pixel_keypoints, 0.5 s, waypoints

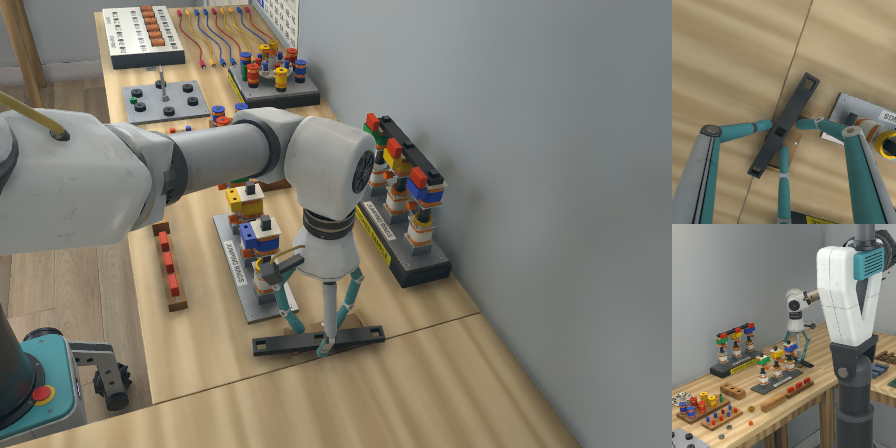R -24 154 752, -7 76 65, -18 -65 74, 43, tips 0 -28 199, 24 14 199, -24 14 200. Base. Camera 630, 8 -76 -65

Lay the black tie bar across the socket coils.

R487575501486686507480641496t500505500i496497500m505497500 B500500500
